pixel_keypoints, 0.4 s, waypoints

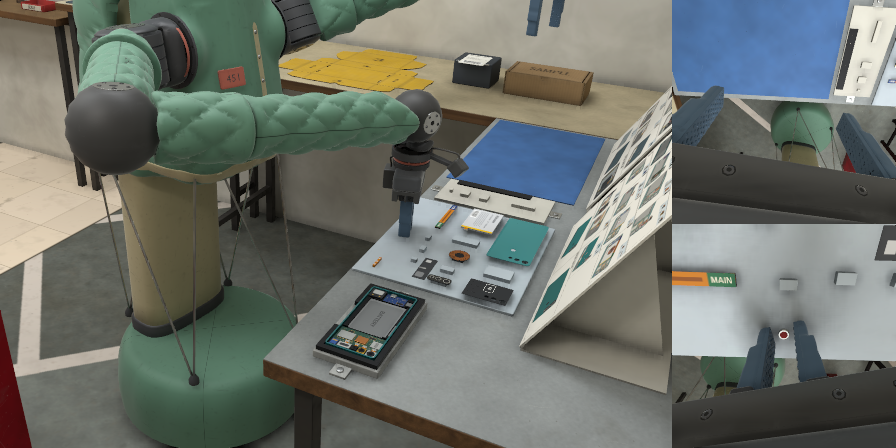R 125 4 1256, -3 89 46, -20 45 -87, 20. L 425 -406 1420, -3 89 46, -60 35 -72, 110. Camera 600, 3 -89 -46

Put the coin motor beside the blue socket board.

R573412501569497499567510503 L716124500693210500717196500
